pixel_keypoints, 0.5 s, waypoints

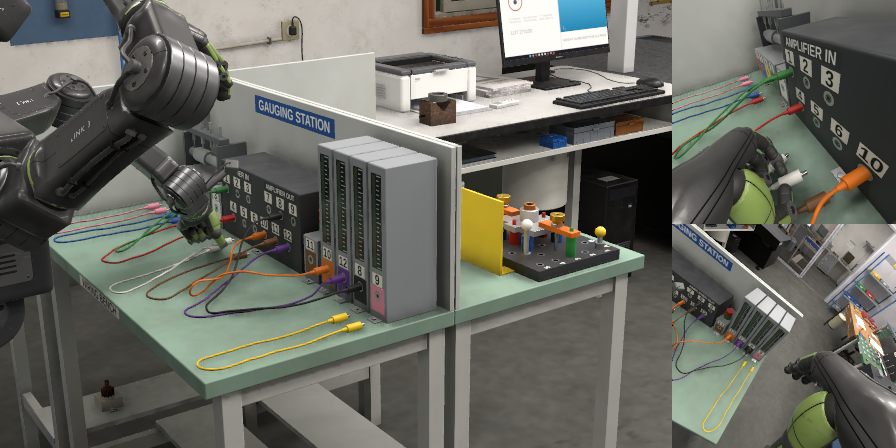R -225 -185 1445, 3 95 31, 85 -19 49, 96, tips 15 -12 123, 21 106 124, 4 106 125, -13 107 122, -28 104 102. L -236 45 2075, 42 77 47, 44 28 -85, 1, tips 17 -34 107, 19 -57 109, 6 -43 67, -10 -40 60, -21 -40 55. Base. Camera 710, -3 -95 -31

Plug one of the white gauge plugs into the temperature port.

R339181500306315500380301500 L358460499386530501384526498t502494497i500507496m500499496r500499496l500498496 B500500500
